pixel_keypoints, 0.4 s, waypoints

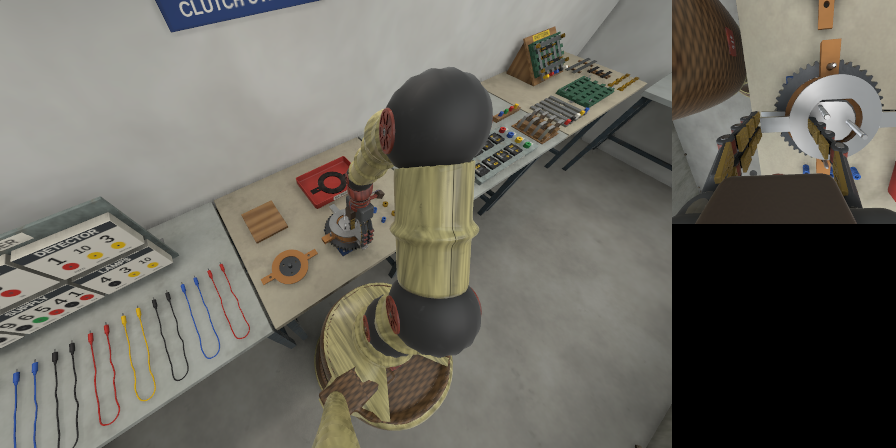R 87 37 882, 7 62 78, -54 -64 55, 75. Camera 880, 0 -53 -85

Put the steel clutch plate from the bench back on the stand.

R522482503530528498514500507
